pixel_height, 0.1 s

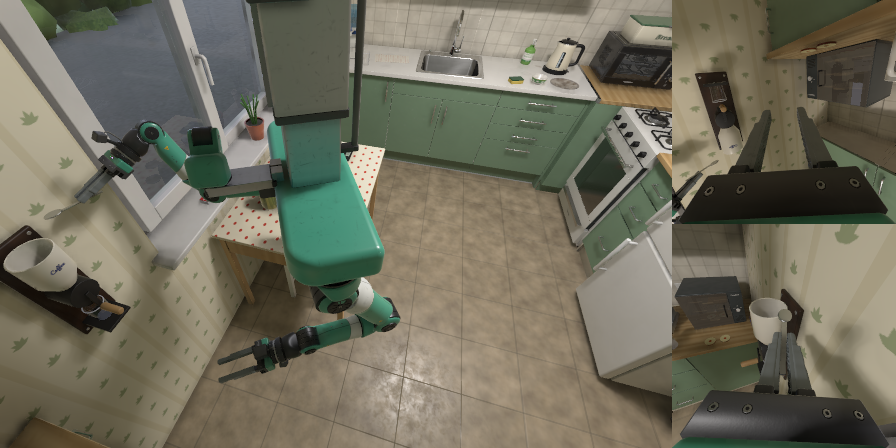R -674 544 584, -61 36 -71, -76 -1 65, 8. L -314 888 251, -95 10 -30, 31 0 -95, 38. Base. Camera 1174, 0 75 67, 100 0 0

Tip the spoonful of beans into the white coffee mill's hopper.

R082196629500500500492 L223369285500500500500 B478460478
